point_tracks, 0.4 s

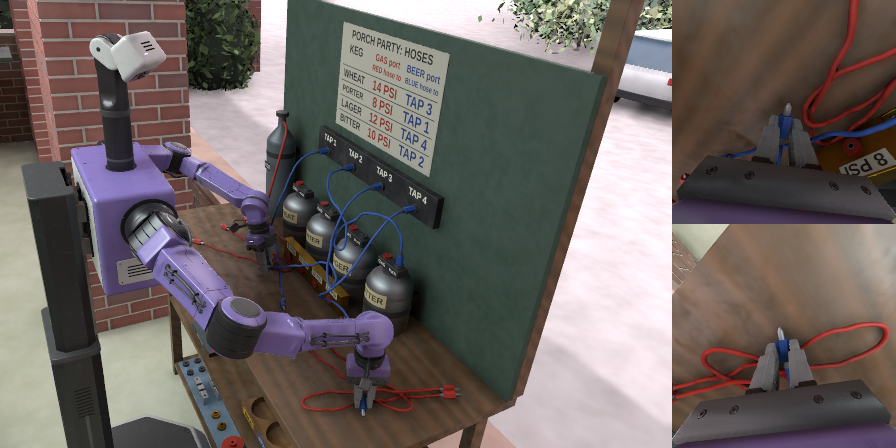R 64 415 1311, -8 88 47, -100 -5 -7, 18. L -224 135 1779, 11 92 37, 49 -37 79, 18. Base. Camera 984, 8 -89 -45
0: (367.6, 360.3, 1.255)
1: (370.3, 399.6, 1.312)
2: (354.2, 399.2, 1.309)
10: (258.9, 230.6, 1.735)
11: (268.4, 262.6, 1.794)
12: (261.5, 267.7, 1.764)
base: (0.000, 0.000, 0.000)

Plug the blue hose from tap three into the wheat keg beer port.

0: (367.5, 360.8, 1.255)
1: (366.5, 399.9, 1.312)
2: (358.0, 399.7, 1.310)
10: (249.2, 193.7, 1.767)
11: (266.2, 225.7, 1.808)
12: (263.0, 228.5, 1.792)
